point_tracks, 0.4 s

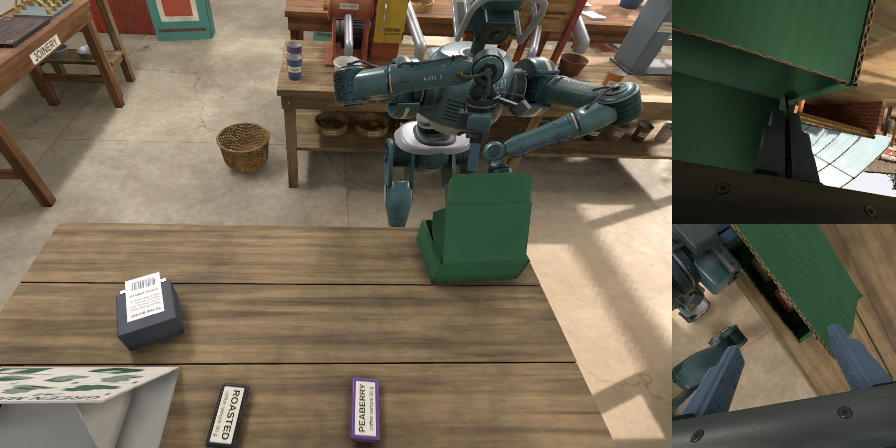R 332 -163 891, 8 79 61, -32 60 -73, 76. L 480 1 1002, 11 97 -24, 98 -7 19, 2. Base. Camera 828, 5 -68 -73
0: (479.8, 107.6, 0.818)
1: (472.9, 147.0, 0.926)
2: (471.0, 165.7, 0.856)
10: (501.4, 182.1, 1.031)
11: (514.6, 223.1, 1.005)
12: (507.4, 223.7, 1.000)
base: (0.000, 0.000, 0.000)

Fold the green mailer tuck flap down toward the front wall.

0: (517.4, 134.3, 0.755)
1: (488.3, 166.3, 0.875)
2: (504.4, 193.5, 0.809)
10: (501.2, 183.1, 1.031)
11: (513.9, 224.3, 1.006)
12: (507.0, 224.9, 1.003)
